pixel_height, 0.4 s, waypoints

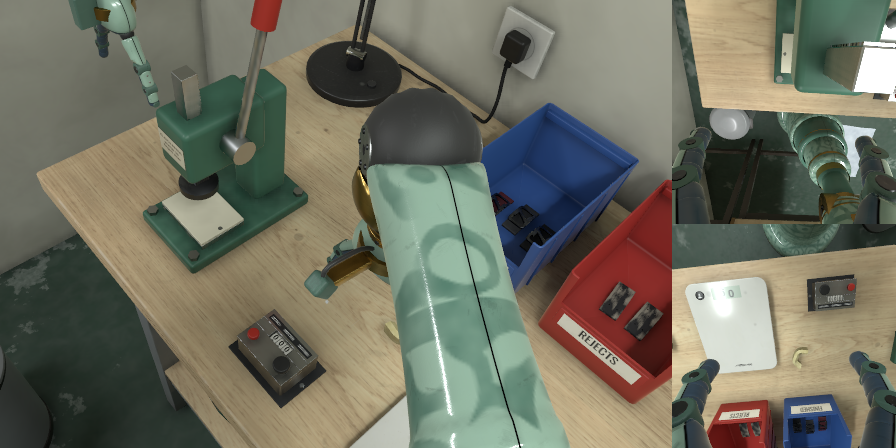R 64 402 239, -2 100 0, -65 -2 76, 79, tips 0 -45 97, 0 45 97. L -183 409 509, 0 100 0, 68 0 -74, 83, tips 0 50 96, 0 -49 97. Camera 664, 7 78 62, 100 -9 0

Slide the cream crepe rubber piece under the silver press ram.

R382311235504527515485t500503500i500497500 L126072255500500500500
